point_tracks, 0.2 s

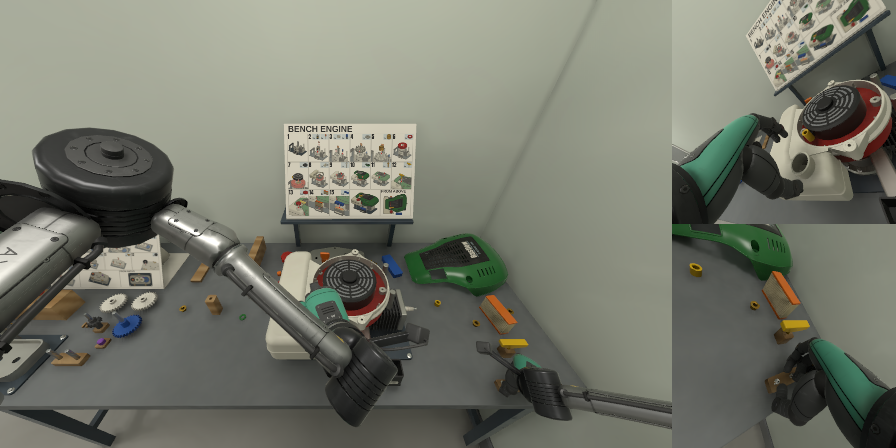R 439 406 577, 0 81 59, 74 -39 54, 9, tips 17 30 106, 18 64 108, 7 43 74, -10 40 66, -21 40 59. L -22 193 458, -16 57 80, 32 80 -51, 69, tips 15 -5 124, 24 -89 126, 6 -89 125, -10 -40 66, -21 -39 60. Base. Head 0 35. Camera 701, 0 -80 -59
0: (529.4, 360.1, 0.506)
1: (503.5, 385.2, 0.569)
2: (507.2, 376.6, 0.584)
3: (0.017, 0.030, 0.106)
4: (0.018, 0.064, 0.108)
5: (0.007, 0.043, 0.074)
6: (-0.010, 0.040, 0.066)
7: (-0.021, 0.040, 0.059)
10: (332.8, 300.0, 0.361)
11: (330.8, 340.6, 0.435)
12: (318.0, 296.3, 0.481)
13: (0.015, -0.005, 0.124)
14: (0.024, -0.089, 0.126)
15: (0.006, -0.089, 0.125)
16: (-0.010, -0.040, 0.066)
17: (-0.021, -0.039, 0.060)
base: (0.000, 0.000, 0.000)
head: (0.001, 0.619)

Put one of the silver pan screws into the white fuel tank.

0: (528.7, 360.7, 0.508)
1: (502.9, 385.7, 0.571)
2: (506.7, 377.0, 0.586)
6: (-0.010, 0.040, 0.065)
10: (332.8, 299.9, 0.361)
11: (330.7, 340.6, 0.435)
12: (317.9, 296.3, 0.480)
13: (0.015, -0.004, 0.124)
14: (0.024, -0.088, 0.126)
head: (0.002, 0.619)
